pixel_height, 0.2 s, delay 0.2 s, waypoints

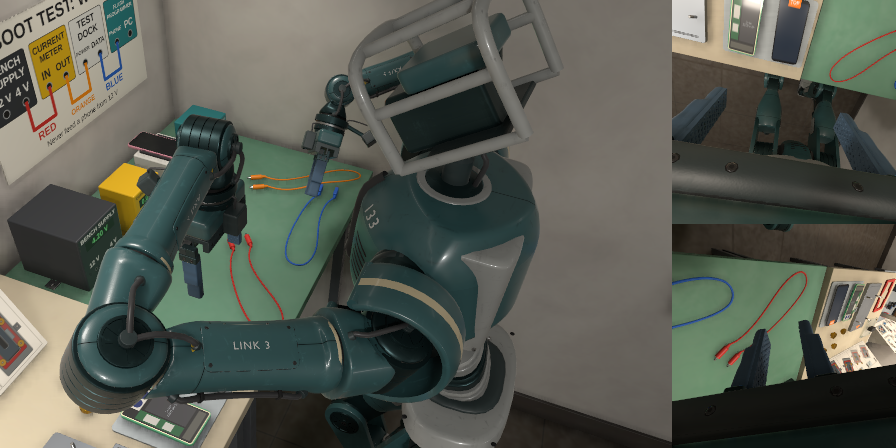R 13 779 998, -22 76 -61, 12 -60 -79, 30. L -125 648 647, 0 100 0, 33 0 94, 110. Base. Camera 970, 5 65 75, 100 -8 0

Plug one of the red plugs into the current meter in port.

R307192172469568477500 L215260322 B499500500
